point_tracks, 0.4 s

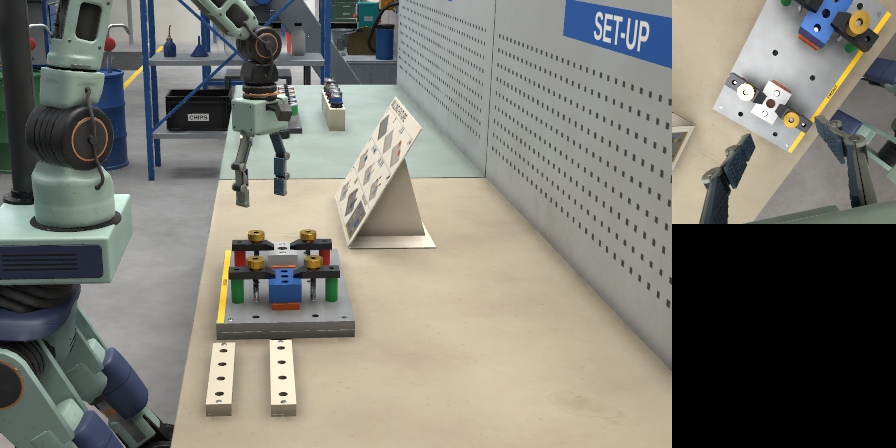R -141 -60 1754, 0 96 29, -62 23 -75, 93. Base. Camera 630, 1 -96 -29
0: (259.6, 129.4, 1.719)
1: (280.6, 185.4, 1.797)
2: (240.3, 197.5, 1.711)
base: (0.000, 0.000, 0.000)

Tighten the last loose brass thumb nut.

0: (283.2, 102.7, 1.733)
1: (309.9, 157.6, 1.827)
2: (255.7, 172.1, 1.708)
